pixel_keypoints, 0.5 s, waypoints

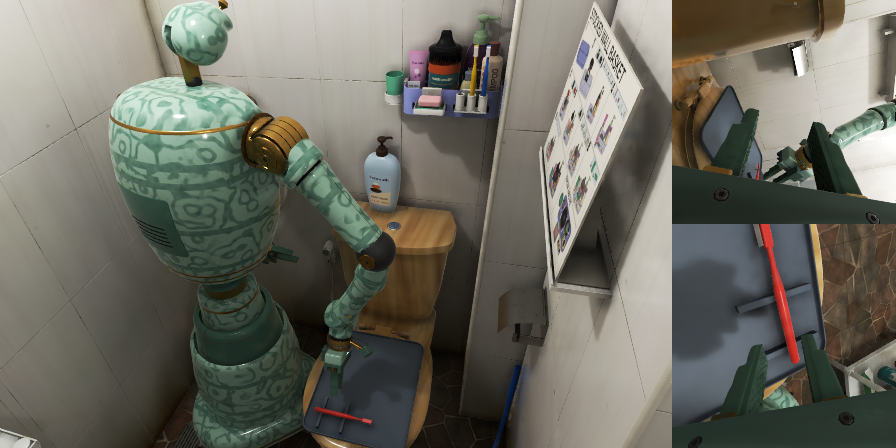R 1 454 1303, -7 98 17, -28 15 -95, 32. L -149 107 1579, 91 19 -36, -25 -45 -86, 45. Base. Camera 1228, -7 -80 -60

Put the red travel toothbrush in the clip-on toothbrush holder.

R501718506502769509496786503 L425535500452540500458552500 B500500500
